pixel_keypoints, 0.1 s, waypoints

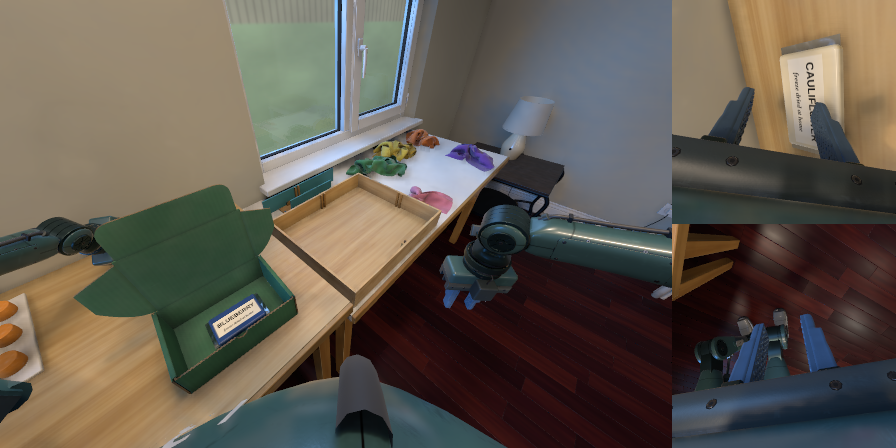R 262 165 502, 1 75 66, 100 4 -6, 34. L -562 56 661, -17 15 97, 20 97 -12, 59. Base. Camera 527, 0 -75 -66

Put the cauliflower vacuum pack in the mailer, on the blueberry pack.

R643560500608612500634614500 L260543456298569462295522465 B500500500
